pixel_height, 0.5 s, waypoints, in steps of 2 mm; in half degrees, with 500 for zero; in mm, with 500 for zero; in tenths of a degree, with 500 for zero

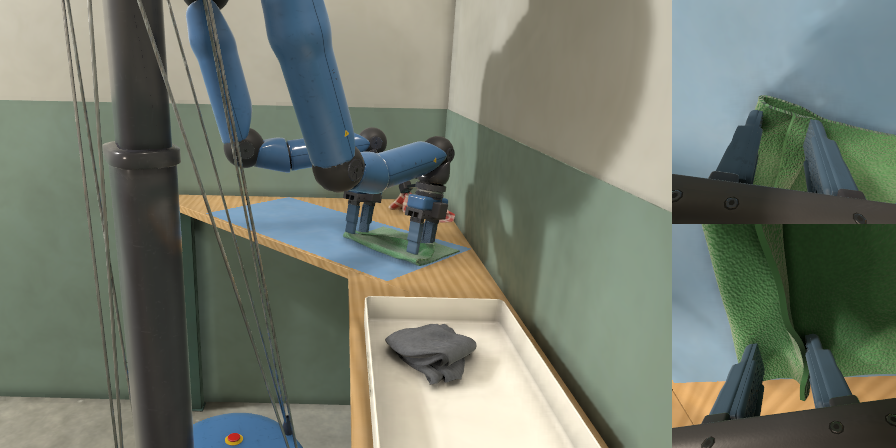R 202 414 1231, -14 98 -13, 71 19 67, 39. L 63 414 1381, -14 98 -13, 71 19 68, 39. Base. Camera 1241, 1 28 96, 100 -2 0

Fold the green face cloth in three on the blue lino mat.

R430235424504500496500 L367217424504500494501 B500500500
